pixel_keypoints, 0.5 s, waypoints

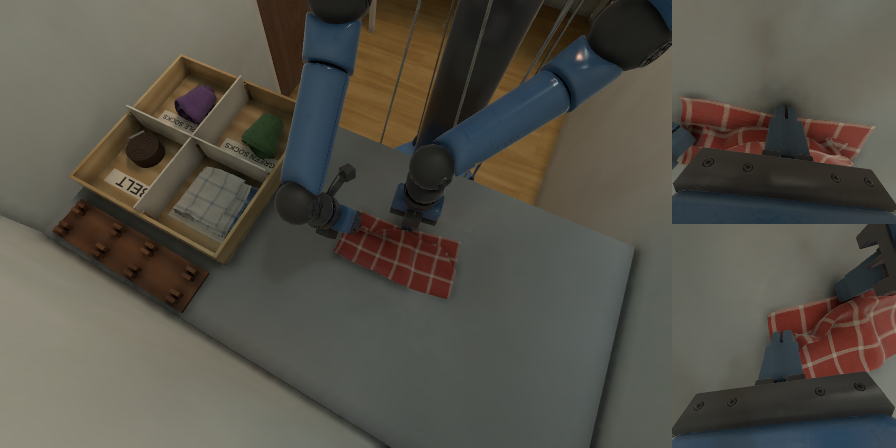R 40 -5 757, 47 13 87, 81 33 -49, 2. L 165 2 764, 2 44 90, 94 30 -16, 2. Base. Camera 731, -4 -37 -93

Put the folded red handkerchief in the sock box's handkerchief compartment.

R496475494511489503525496496 L583455499577501495565496497 B500500500
